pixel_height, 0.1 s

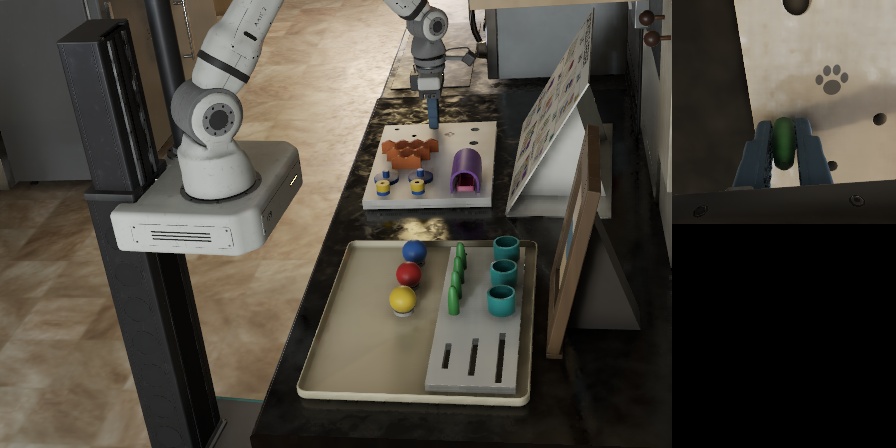R 116 898 2074, 0 100 0, -17 0 -99, 16. Base. Camera 939, -5 48 88, 99 11 0

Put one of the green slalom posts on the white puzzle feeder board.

R433120041500500500484
